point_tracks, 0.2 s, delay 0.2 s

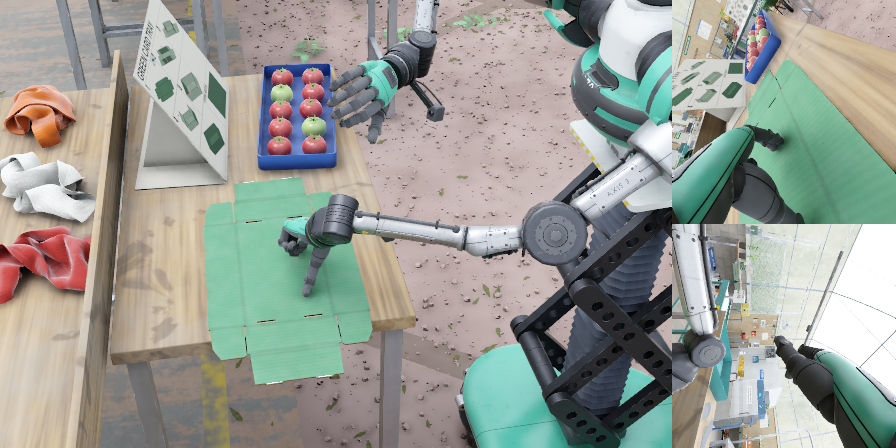R -6 -164 1331, -86 51 0, 10 17 -98, 0, tips 64 96 80, 23 80 105, 5 84 111, -14 79 106, -32 68 91. L -62 81 1511, -32 78 55, 21 62 -76, 96, tips 13 12 123, 23 -107 124, 6 -106 125, -10 -40 66, -22 -39 59. Base. Camera 1003, -2 -79 -61
0: (395.3, 83.0, 1.331)
1: (330.4, 120.8, 1.341)
2: (331.6, 121.4, 1.321)
3: (0.064, 0.096, 0.080)
4: (0.023, 0.080, 0.105)
5: (0.005, 0.084, 0.111)
6: (-0.014, 0.079, 0.106)
7: (-0.032, 0.068, 0.091)
10: (321.0, 216.1, 1.445)
11: (306.5, 289.1, 1.467)
12: (295.4, 247.2, 1.555)
13: (0.013, 0.012, 0.123)
14: (0.023, -0.107, 0.124)
15: (0.006, -0.106, 0.125)
16: (-0.010, -0.040, 0.066)
17: (-0.022, -0.039, 0.059)
base: (0.000, 0.000, 0.000)

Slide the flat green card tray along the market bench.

0: (364.0, 93.5, 1.347)
1: (308.0, 139.0, 1.379)
2: (305.7, 139.2, 1.359)
3: (0.064, 0.095, 0.080)
5: (0.004, 0.084, 0.111)
10: (351.7, 214.4, 1.453)
11: (337.1, 287.2, 1.474)
12: (324.8, 245.7, 1.563)
13: (0.018, 0.012, 0.123)
14: (0.026, -0.100, 0.126)
16: (-0.010, -0.040, 0.067)
17: (-0.021, -0.039, 0.059)
